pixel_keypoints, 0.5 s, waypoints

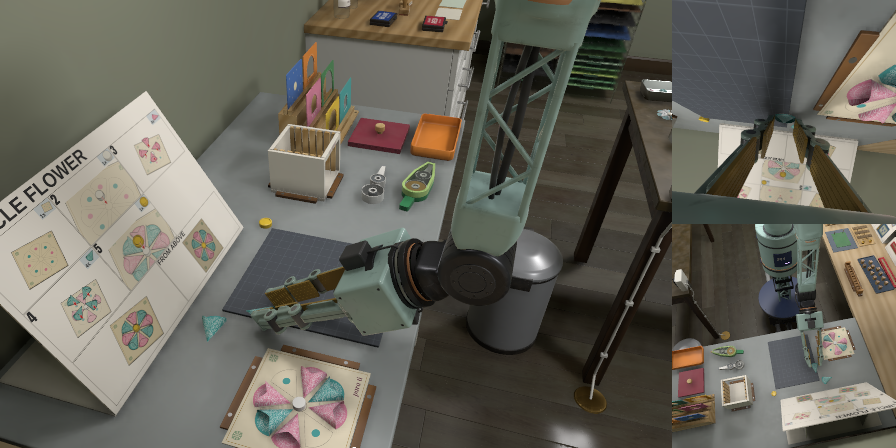R -94 129 854, -79 26 56, -34 58 -74, 38. Camera 666, 1 -78 -62

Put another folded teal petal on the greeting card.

R500589476447595478432630483
